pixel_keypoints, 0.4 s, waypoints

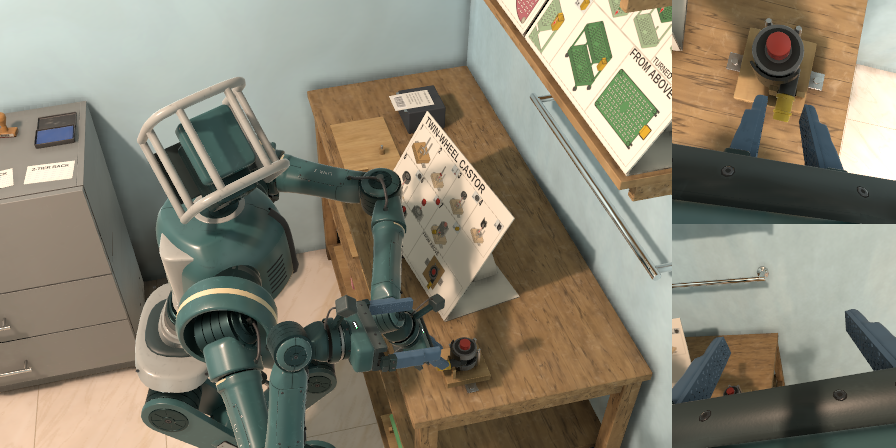R 130 165 1291, 96 -9 27, 28 55 -79, 110. L 211 270 1677, 58 46 67, 23 70 -68, 32. Base. Camera 1436, -5 -73 -68

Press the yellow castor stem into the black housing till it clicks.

R509669500 L559628480598678475591648477 B500500500
